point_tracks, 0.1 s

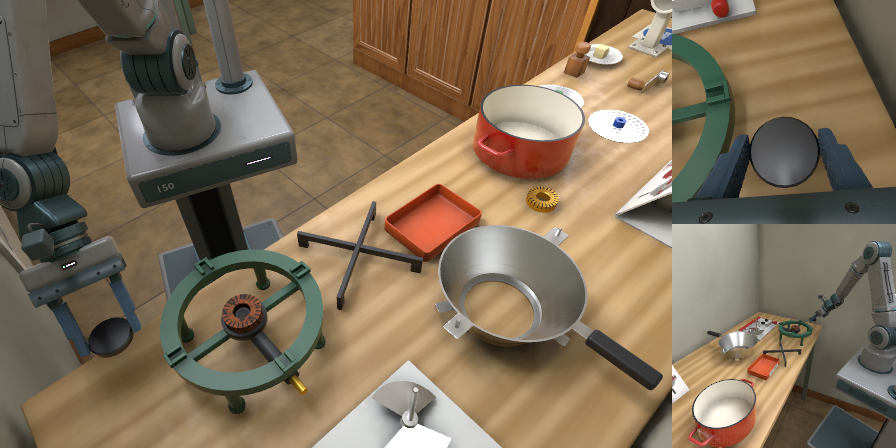R -305 148 633, 36 92 18, -86 40 -32, 57. Camera 657, -4 -68 -73
0: (66.5, 252.4, 0.612)
1: (136.5, 319.8, 0.645)
2: (78.2, 347.1, 0.621)

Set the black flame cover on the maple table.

0: (77.9, 271.6, 0.643)
1: (138.0, 338.8, 0.673)
2: (89.2, 360.2, 0.653)
